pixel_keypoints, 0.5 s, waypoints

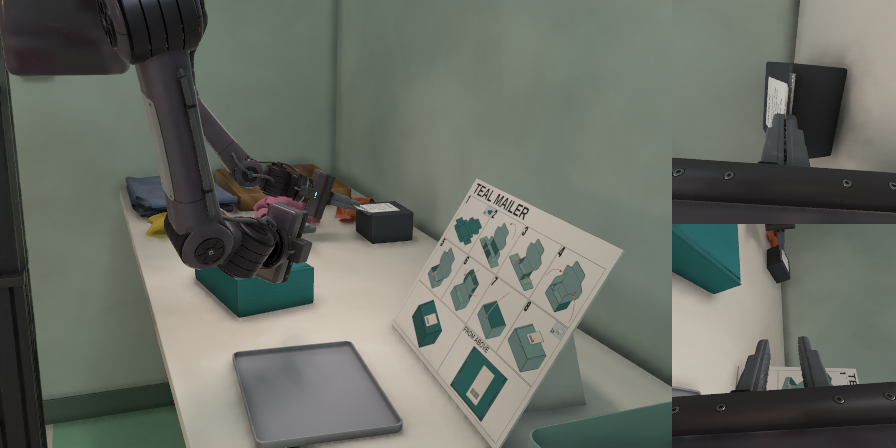R -51 25 1167, 35 -3 94, 31 -94 -15, 28. L 45 -47 1810, 93 28 25, -32 93 16, 0. Base. Camera 535, 1 -96 -27

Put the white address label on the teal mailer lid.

R435527501463541501472499501 L459414487503444488506429487 B500500500
